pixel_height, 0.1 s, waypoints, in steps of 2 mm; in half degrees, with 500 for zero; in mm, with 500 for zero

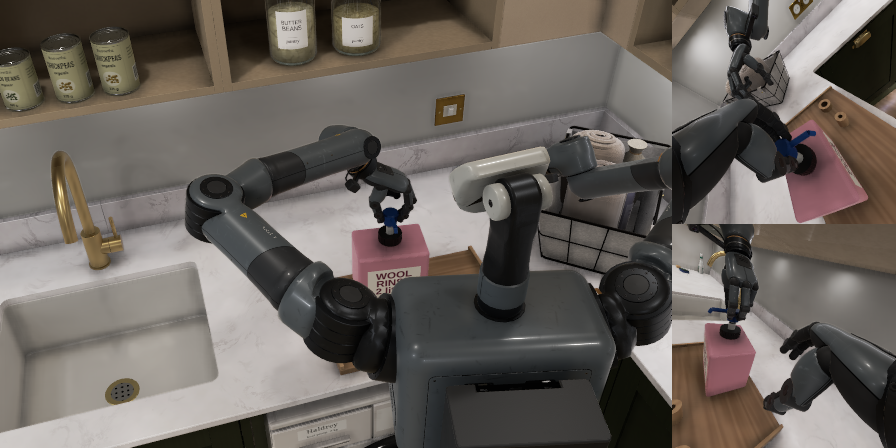R 298 956 1255, -45 89 -7, -74 -32 59, 71, tips 17 3 124, 27 90 125, 6 90 124, -13 40 67. L 92 953 1197, 0 100 2, -98 1 -20, 26, tips 17 -23 123, 25 -63 124, 6 -68 124, -14 -43 56. Camera 2108, -2 63 78, 100 3 0

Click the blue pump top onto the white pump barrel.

R481197576t500500500i500500500m500501500r500500499 L390213578499499501496t500501500i500500500m500500500r500500500
